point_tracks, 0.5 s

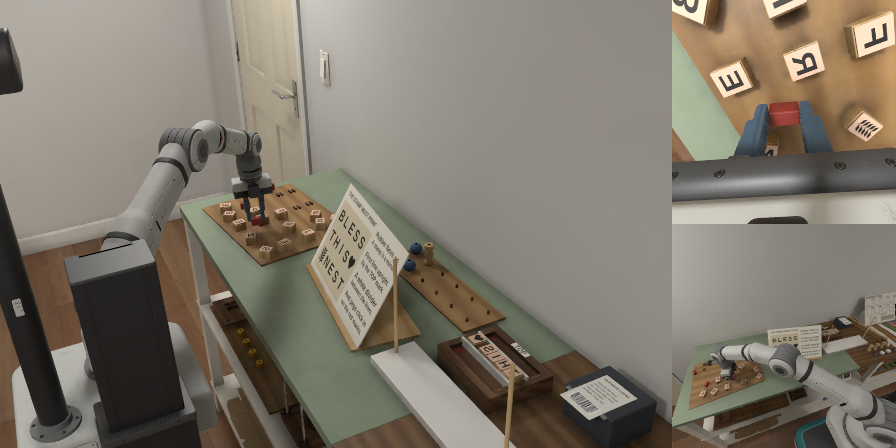R -237 -25 2071, 6 89 46, 96 -17 20, 29. Base. Camera 978, -5 -89 -46
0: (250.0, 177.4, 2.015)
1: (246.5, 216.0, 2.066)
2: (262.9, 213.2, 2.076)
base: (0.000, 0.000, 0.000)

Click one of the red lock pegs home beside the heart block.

0: (268.0, 159.4, 1.921)
1: (268.7, 199.5, 1.974)
2: (275.7, 198.3, 1.979)
